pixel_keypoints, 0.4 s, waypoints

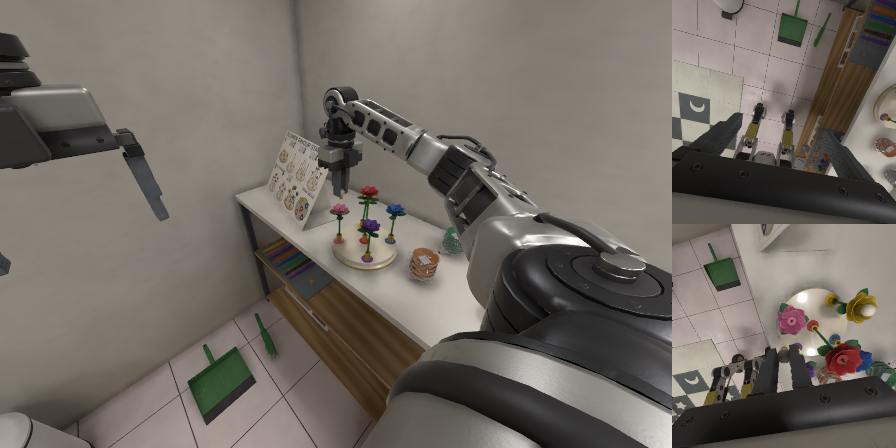R 13 -92 607, 1 82 57, 72 -40 57, 16. L -247 6 222, 0 82 57, 71 -41 58, 110. Base. Head -45 35. Camera 503, 0 -82 -57

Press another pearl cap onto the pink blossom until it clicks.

R502392535499458539504454525 L145299501 B500500500
